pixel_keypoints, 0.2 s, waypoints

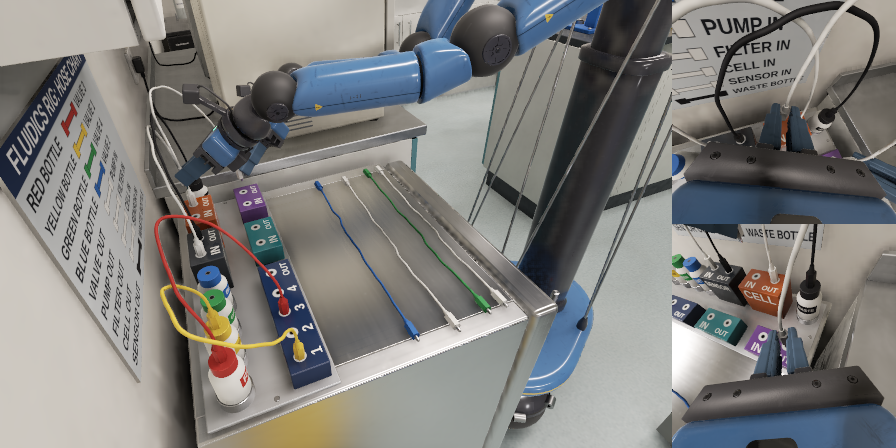R -203 -124 860, -47 88 -11, -78 -35 52, 13. L -262 -89 700, -77 46 45, 9 -61 79, 13. Base. Camera 517, -7 -79 -62

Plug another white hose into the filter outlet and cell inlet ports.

R434352507409421509404418501 L399378511357429501353437516 B500500500
